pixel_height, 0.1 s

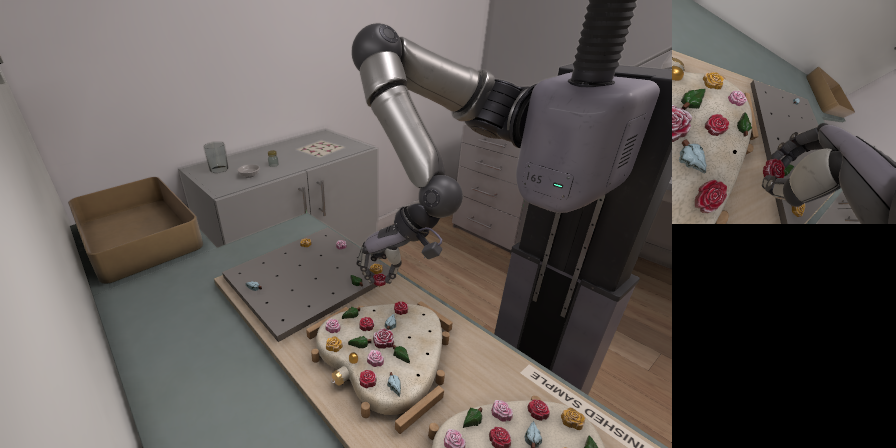R 61 471 595, 0 100 0, -96 0 28, 19, tips 13 23 104, 20 53 105, 5 56 105, -9 35 47. Base. Camera 569, -2 51 86, 100 5 0

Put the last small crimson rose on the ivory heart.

R384286097500476500485t501513496i499495499m500493498r500500500 B500500500
